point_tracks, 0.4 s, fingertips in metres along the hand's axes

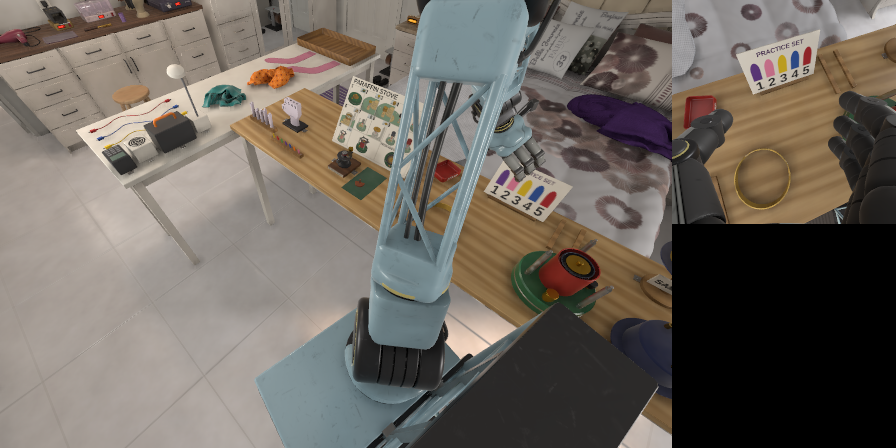R 524 -206 862, 59 29 76, 40 71 -58, 119, tips 0 -72 176, 30 70 178, 0 70 178, -30 69 178. Base. Camera 871, 0 -61 -79
0: (503.0, 133.9, 0.771)
1: (492.3, 142.1, 0.902)
2: (526.7, 168.5, 0.821)
3 thumb: (0.000, -0.072, 0.176)
4 index: (0.030, 0.070, 0.178)
5 middle: (0.000, 0.070, 0.178)
6 ring: (-0.030, 0.069, 0.178)
base: (0.000, 0.000, 0.000)

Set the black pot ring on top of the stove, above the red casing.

0: (502.7, 133.9, 0.771)
1: (492.2, 142.1, 0.902)
2: (526.4, 168.4, 0.822)
5 middle: (0.000, 0.069, 0.178)
6 ring: (-0.030, 0.070, 0.178)
base: (-0.125, 0.000, -0.001)
